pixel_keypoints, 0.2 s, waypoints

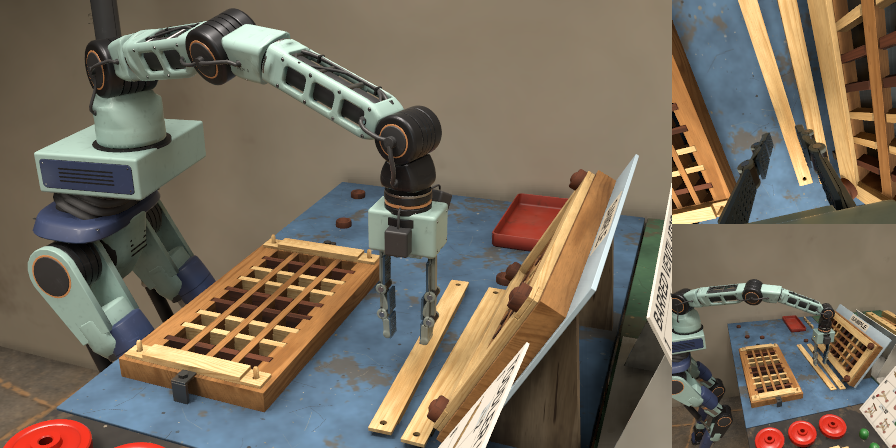R 103 143 1143, 3 92 38, 92 13 -38, 42. Base. Camera 658, -3 -92 -38

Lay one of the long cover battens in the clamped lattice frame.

R576549505555656504597667506
